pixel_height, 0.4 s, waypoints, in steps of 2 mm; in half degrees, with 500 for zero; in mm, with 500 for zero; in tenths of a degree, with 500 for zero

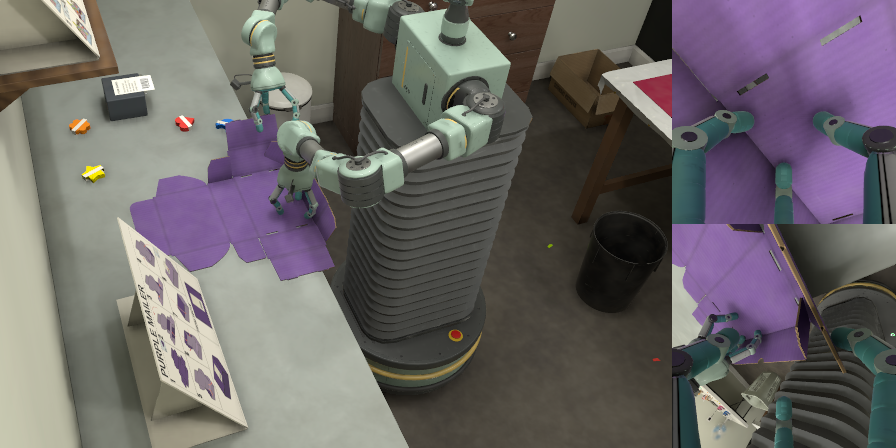R -92 1272 1607, 19 85 -49, 65 26 71, 95, tips 0 -55 147, 49 29 147, -48 28 147. L -26 1392 1409, 1 100 1, -93 1 -37, 64, tips 0 40 147, 35 -20 146, -35 -20 147. Base. Camera 2269, 4 72 70, 100 -6 0

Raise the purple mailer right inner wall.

R276130509512500504497i497497500m500500500 L295208434500500498503t500501501i502499501m499500500 B500500500
